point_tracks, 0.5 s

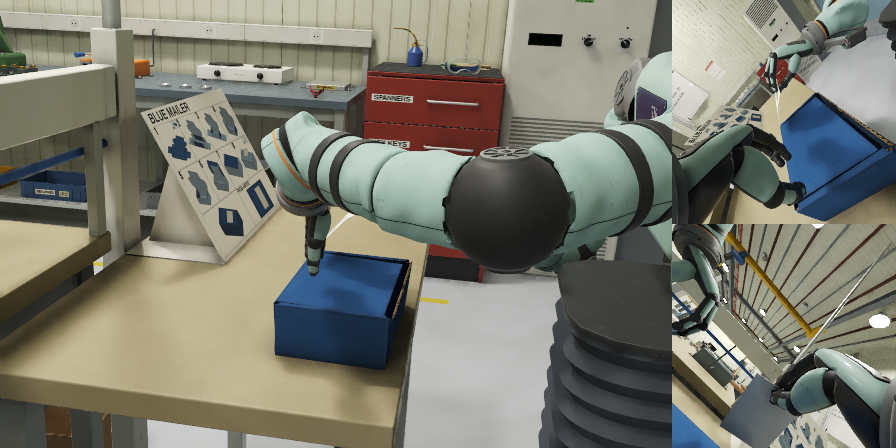R 51 -34 1077, -87 39 31, -45 -88 -16, 0, tips 13 36 104, 18 44 105, 3 45 105. L -27 45 929, -5 91 42, -4 42 -91, 31, tips 13 -18 104, 17 -61 105, 4 -61 105. Base. Camera 1255, 4 -96 -29
0: (442.3, 167.1, 1.040)
1: (372.2, 206.2, 1.078)
2: (366.3, 194.4, 1.075)
3: (0.013, 0.036, 0.104)
4: (0.018, 0.044, 0.105)
5: (0.003, 0.045, 0.105)
10: (317.1, 171.2, 0.879)
11: (312.5, 267.3, 0.906)
12: (315.0, 249.2, 0.952)
13: (0.013, -0.018, 0.104)
14: (0.017, -0.061, 0.105)
15: (0.004, -0.061, 0.105)
base: (0.000, 0.000, 0.000)

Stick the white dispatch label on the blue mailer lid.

0: (447.1, 198.1, 1.004)
1: (374.1, 237.3, 1.041)
2: (368.0, 225.1, 1.038)
3: (0.014, 0.046, 0.100)
4: (0.017, 0.037, 0.101)
5: (0.004, 0.041, 0.102)
10: (320.6, 165.2, 0.946)
11: (314.8, 256.3, 0.965)
12: (319.8, 242.1, 1.012)
13: (0.013, -0.017, 0.104)
15: (0.004, -0.062, 0.105)
